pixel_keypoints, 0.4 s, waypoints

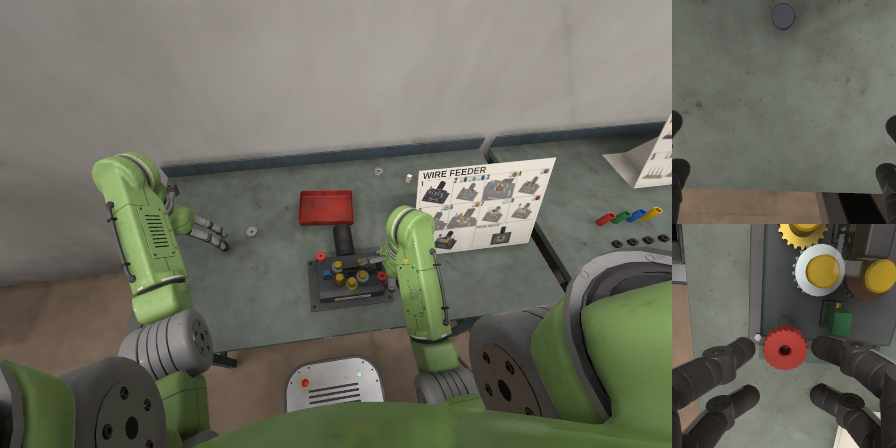R 147 142 740, 0 53 85, -23 -83 51, 36, tips 18 -26 146, 18 26 147, -18 26 146, -18 -25 147. L -369 51 684, 0 53 85, 99 -12 7, 126, tips 18 74 147, 18 -74 147, -18 -74 147, -18 74 147. Base. Head -8 58. Camera 829, 0 -53 -85

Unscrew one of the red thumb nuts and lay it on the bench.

R560549496553592493550560500t500499500i500501500m500499500r500500500 L332490500386523500328533499 B500500499 E499499
